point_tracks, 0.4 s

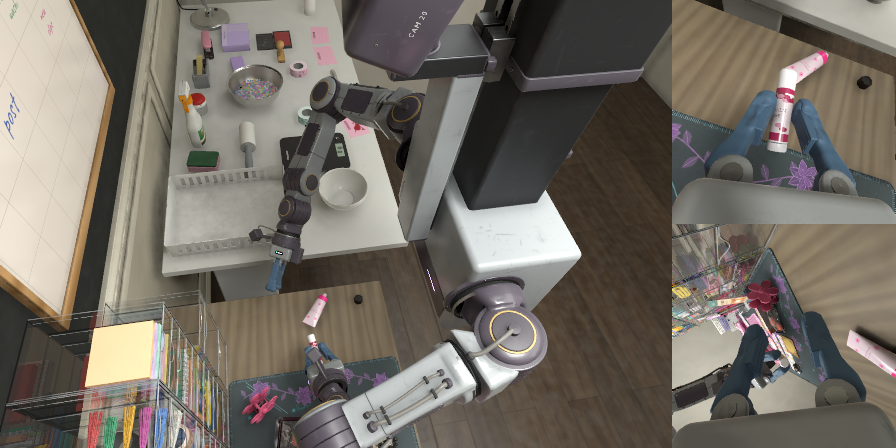R -144 140 1029, -27 96 1, 13 2 99, 30. L -43 279 962, -31 -39 87, 95 -21 24, 14. Base. Camera 1049, 3 -58 -81
0: (287.1, 233.6, 1.027)
1: (270.5, 284.1, 1.004)
2: (276.1, 281.7, 1.054)
10: (331.9, 390.4, 0.858)
11: (322.5, 348.5, 0.966)
12: (307.7, 353.0, 0.958)
base: (0.000, 0.000, 0.000)

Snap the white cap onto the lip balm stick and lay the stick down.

0: (285.6, 217.3, 1.066)
1: (269.6, 265.6, 1.043)
2: (275.2, 264.1, 1.092)
10: (330.2, 368.2, 0.898)
11: (333.7, 335.8, 1.012)
12: (325.0, 335.3, 1.011)
